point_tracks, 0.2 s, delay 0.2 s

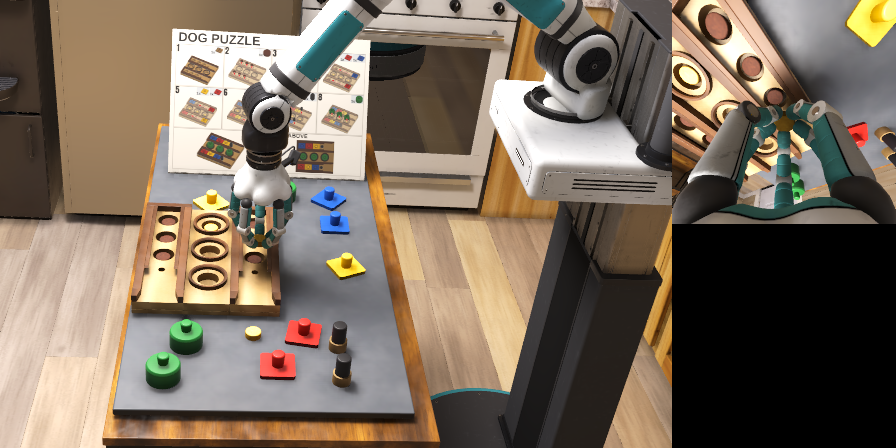R -135 20 1665, -9 84 54, 9 55 -83, 21, tips 0 -16 147, 17 -5 147, 11 16 146, -12 16 147, -17 -5 146. Base. Camera 1033, 9 -84 -54
0: (261.9, 176.2, 1.600)
1: (258.7, 228.1, 1.682)
2: (259.2, 241.0, 1.648)
3: (0.000, -0.016, 0.147)
4: (0.017, -0.005, 0.147)
5: (0.011, 0.016, 0.146)
6: (-0.012, 0.016, 0.147)
7: (-0.017, -0.005, 0.146)
base: (0.000, 0.000, 0.000)

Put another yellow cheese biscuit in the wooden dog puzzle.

0: (216.8, 176.3, 1.625)
1: (215.3, 229.6, 1.701)
2: (215.1, 237.8, 1.679)
3: (0.000, -0.008, 0.143)
4: (0.008, -0.003, 0.142)
5: (0.006, 0.008, 0.142)
6: (-0.005, 0.007, 0.142)
7: (-0.009, -0.003, 0.142)
